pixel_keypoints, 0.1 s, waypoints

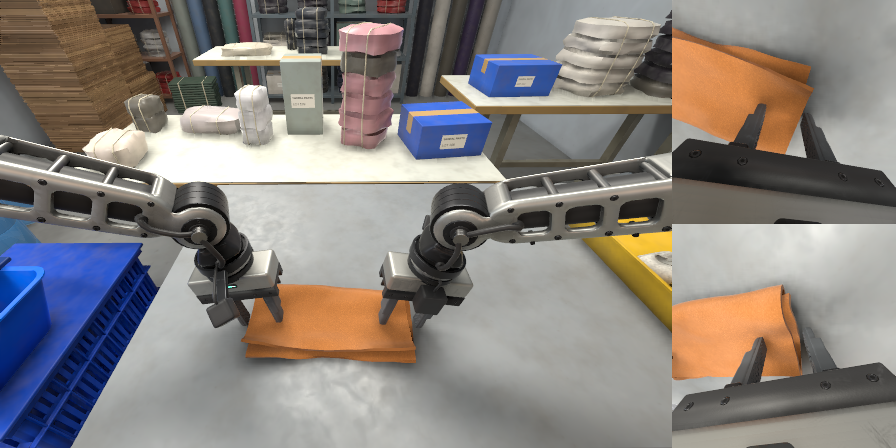R 105 149 463, -17 75 63, 99 13 11, 48. L -121 146 464, 17 75 64, -99 13 10, 46. Base. Head 0 40. Camera 1176, 0 -76 -65

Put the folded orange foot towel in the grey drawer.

R591566507546637507581642504 L395562505408637502441633503 B501500500 E498495
